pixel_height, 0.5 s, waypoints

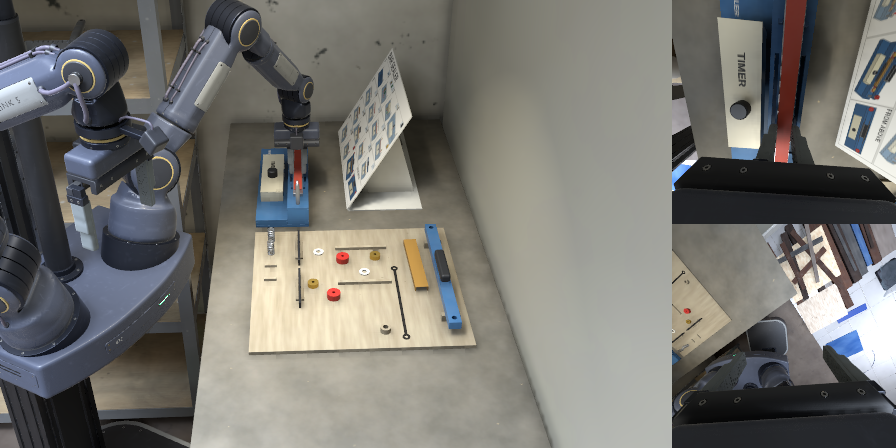R -292 618 919, 0 100 0, -45 0 -89, 110. L -93 1048 1788, 0 100 0, 100 0 3, 19. Base. Camera 1138, 0 56 83, 100 0 0

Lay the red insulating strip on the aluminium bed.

R119217520500500500500 L297171080500500500491 B500500500
